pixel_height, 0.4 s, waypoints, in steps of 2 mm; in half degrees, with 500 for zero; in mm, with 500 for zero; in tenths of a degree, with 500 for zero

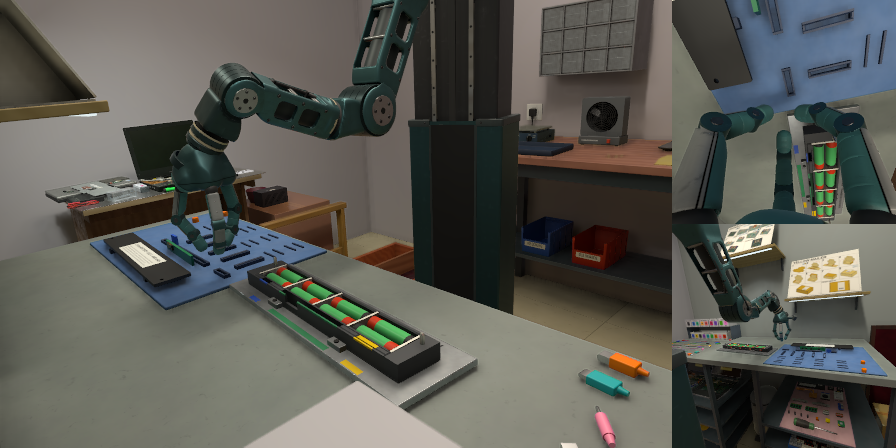R -216 235 728, 1 100 0, 100 -1 -6, 27, tips 0 -22 152, 19 11 152, -19 11 152. Base. Camera 1161, -2 29 96, 100 8 0

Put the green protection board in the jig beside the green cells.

R175234453501535501501t500500500i500500500m500500500 B500500500
